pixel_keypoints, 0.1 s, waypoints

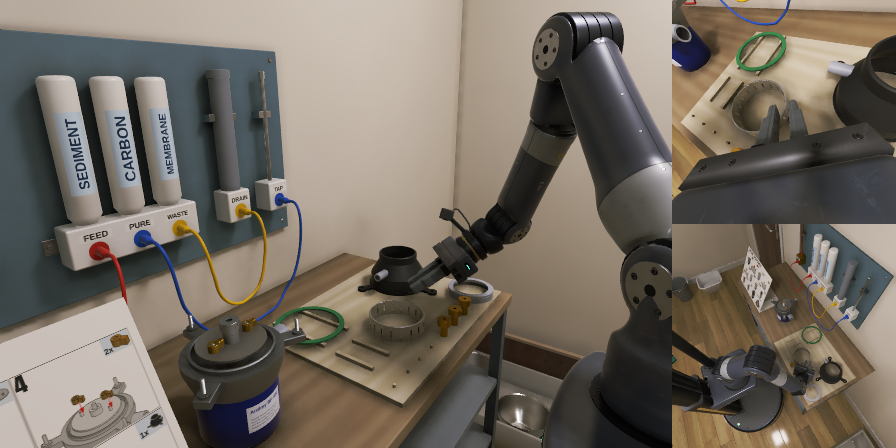R 167 127 867, -80 58 15, -3 -30 95, 16. Base. Camera 457, -4 -96 -29

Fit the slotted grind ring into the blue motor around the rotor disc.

R616547504 B500500500
